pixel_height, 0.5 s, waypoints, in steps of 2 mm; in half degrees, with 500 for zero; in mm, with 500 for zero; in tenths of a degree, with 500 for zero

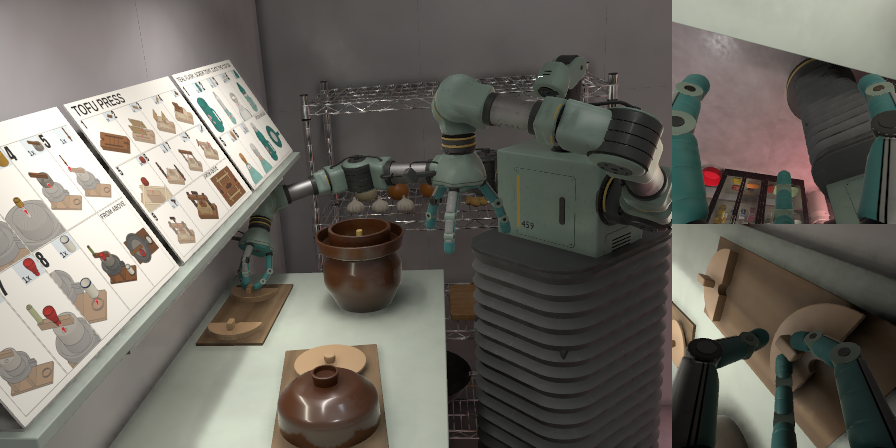R -281 655 1634, -17 73 -66, 18 68 71, 22, tips 0 -25 146, 14 8 148, -14 8 148. L 197 402 1176, 0 100 0, -58 0 82, 142, tips 0 82 147, 71 -41 147, -71 -41 147. Base. Camera 1524, -3 30 95, 100 8 0

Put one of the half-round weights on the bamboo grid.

R249282435499501500482t500501500i483493493m514494495 L461230561500500500500 B500500501
